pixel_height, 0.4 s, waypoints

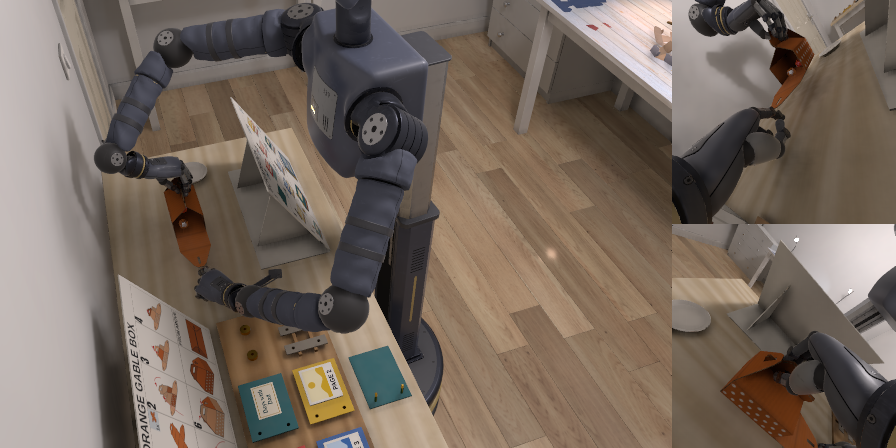R -421 1114 1256, 21 98 7, 81 -21 54, 0, tips 17 41 124, 21 55 126, 4 53 125, -12 50 122, -28 50 109. L -320 1257 1017, -32 91 28, 68 42 -60, 0, tips 32 -78 94, 28 -110 121, 5 -40 64, -10 -37 59, -22 -37 54. Base. Camera 1271, -1 71 71, 100 1 0

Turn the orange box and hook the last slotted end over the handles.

R181197122500500500500t501519492i498488495m500497498r500498500l500501500 L213292014500500500500t500500500i500500500m500500500r500500501l500500500 B500500500
